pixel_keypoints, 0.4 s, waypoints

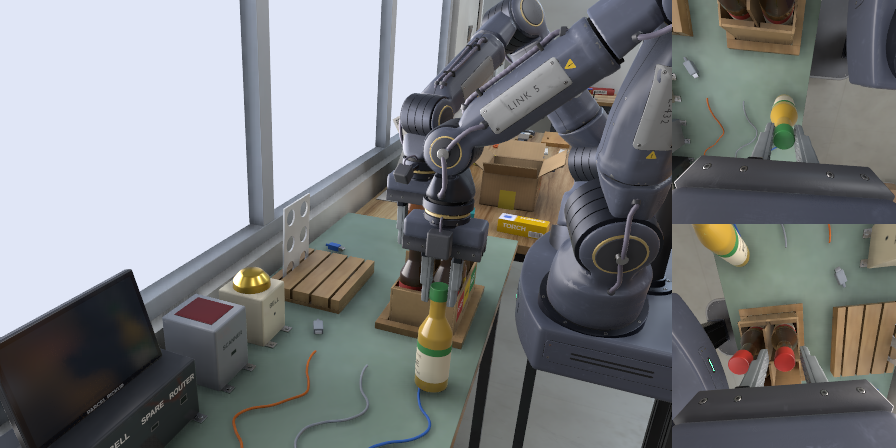R 146 27 990, -2 93 36, -91 -17 38, 44. L 153 105 809, -2 93 37, 92 16 -37, 27. Base. Camera 555, 2 -93 -37

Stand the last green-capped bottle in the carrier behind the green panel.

R586381511 L617400474615523481601519469 B500500500
